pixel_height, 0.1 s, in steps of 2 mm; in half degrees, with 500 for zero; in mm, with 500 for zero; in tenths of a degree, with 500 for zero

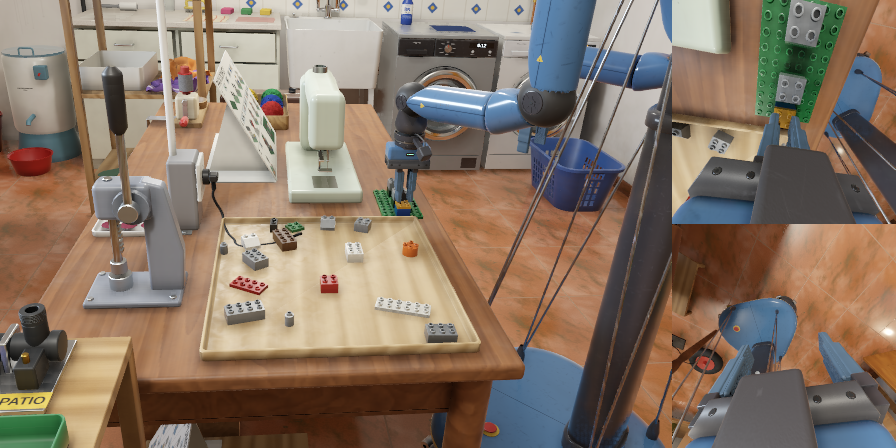R 527 472 1511, 0 100 0, 65 0 76, 94. L 177 540 1294, 0 100 0, 100 0 8, 16. Base. Camera 1353, 2 43 90, 100 -4 0

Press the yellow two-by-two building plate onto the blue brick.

R531142441 L403194407500500500485 B500500500
